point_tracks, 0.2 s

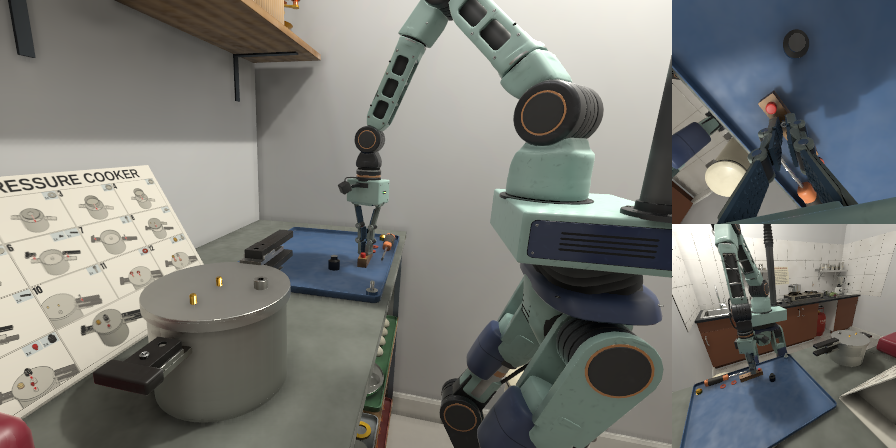R 79 62 944, -2 97 23, -82 -15 55, 8. Base. Camera 1124, 2 -97 -23
0: (366.3, 201.9, 0.916)
1: (368.9, 247.0, 0.936)
2: (359.9, 245.1, 0.952)
base: (0.000, 0.000, 0.000)

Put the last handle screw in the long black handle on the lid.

0: (366.4, 199.2, 0.915)
1: (368.7, 244.4, 0.935)
2: (360.4, 242.6, 0.949)
